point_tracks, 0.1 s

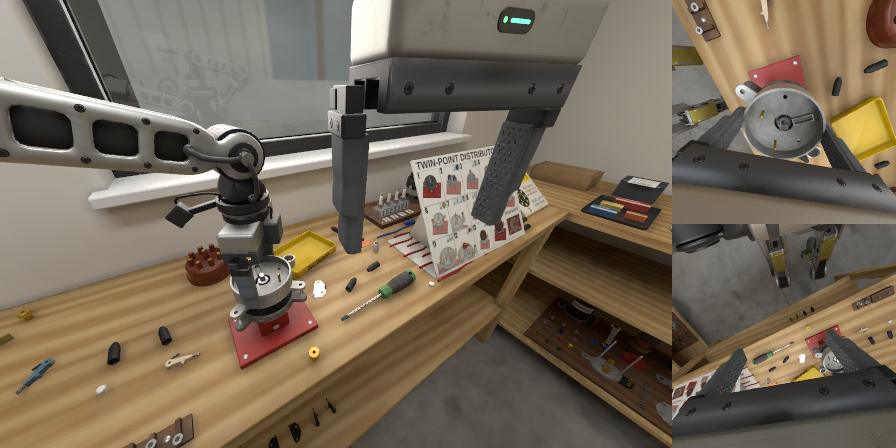R 67 -4 167, 0 86 51, -95 16 -26, 110. L -129 89 389, 0 86 52, -3 -52 86, 100. Base. Head -18 31. Camera 414, 0 -86 -51
0: (477.7, -5.2, 0.106)
1: (492.2, 205.3, 0.184)
2: (342.7, 231.9, 0.150)
10: (246.3, 213.8, 0.327)
11: (268.0, 252.8, 0.440)
12: (250.4, 303.1, 0.338)
base: (0.000, 0.000, 0.000)
head: (-0.311, 0.540)

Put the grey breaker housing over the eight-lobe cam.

0: (478.2, -5.4, 0.106)
1: (492.5, 205.3, 0.184)
2: (342.9, 232.0, 0.150)
10: (246.5, 215.9, 0.327)
11: (267.5, 256.0, 0.436)
12: (251.5, 302.3, 0.343)
